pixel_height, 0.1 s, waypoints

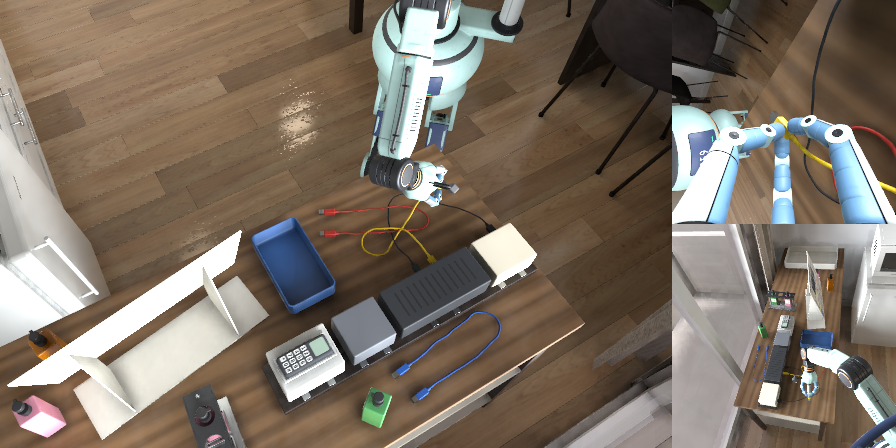R 246 1127 782, 52 77 38, -63 64 -44, 7, tips 0 -8 143, 14 5 144, -12 4 144. Base. Camera 1190, 0 86 51, 100 0 0

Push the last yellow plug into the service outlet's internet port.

R438188071500534499493t500501500i492498497m507498497 B500500500
